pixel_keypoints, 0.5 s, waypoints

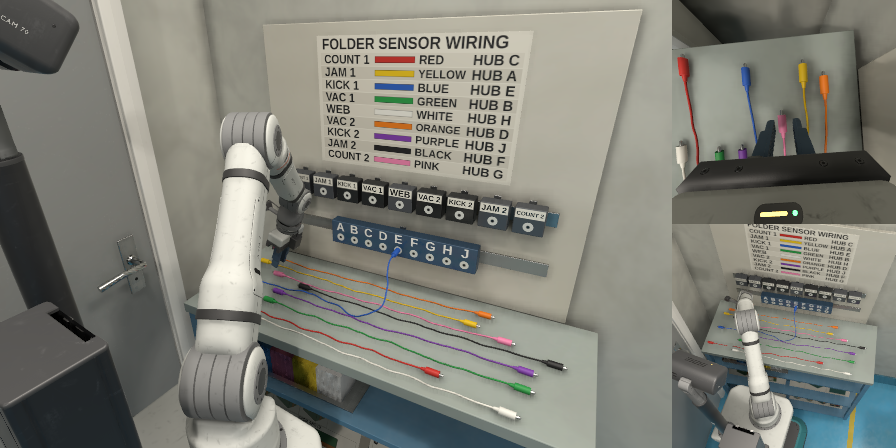R -168 107 1239, -27 78 56, 50 -38 78, 24. Base. Camera 671, -3 -90 -43

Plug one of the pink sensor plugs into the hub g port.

R453523507440575507449564507 B500500500
